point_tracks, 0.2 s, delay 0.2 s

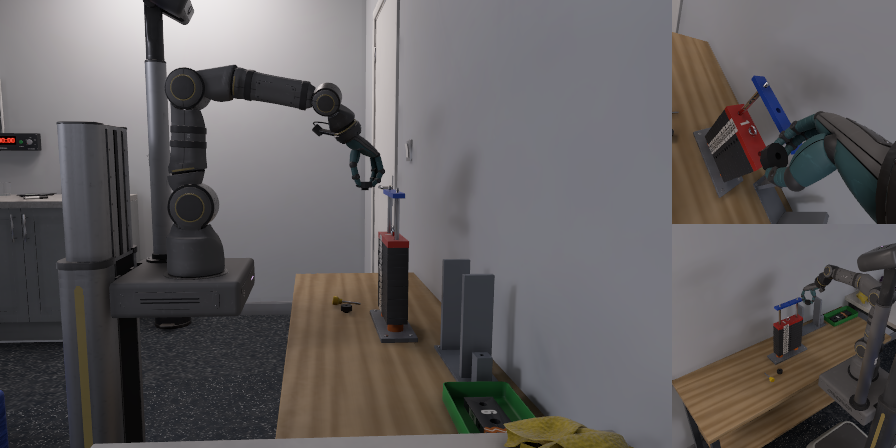R 71 -101 1231, 0 99 13, 90 -6 42, 24, tips 11 20 104, 21 58 105, 5 57 105. Base. Camera 438, 0 -99 -13
0: (364.7, 130.3, 1.216)
1: (356.3, 181.2, 1.222)
2: (372.6, 180.8, 1.240)
3: (0.011, 0.020, 0.104)
4: (0.021, 0.058, 0.105)
5: (0.005, 0.057, 0.105)
base: (0.000, 0.000, 0.000)

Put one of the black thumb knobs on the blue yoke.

0: (395.2, 125.5, 1.226)
1: (389.4, 175.9, 1.235)
2: (399.8, 175.7, 1.248)
3: (0.015, 0.040, 0.098)
4: (0.018, 0.046, 0.102)
5: (0.005, 0.050, 0.103)
